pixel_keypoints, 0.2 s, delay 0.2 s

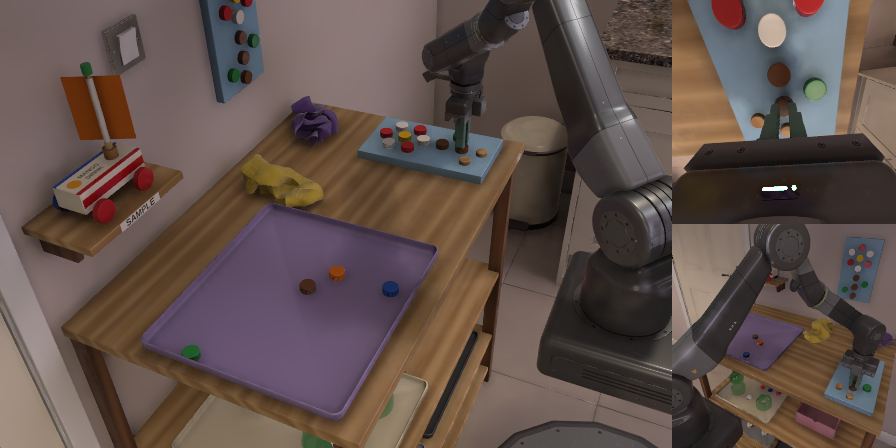R 287 -191 1628, 5 79 61, 49 -55 68, 12. Base. Camera 1750, -6 -79 -61

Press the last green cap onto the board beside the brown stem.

R625288487616370481629351494 B500500500
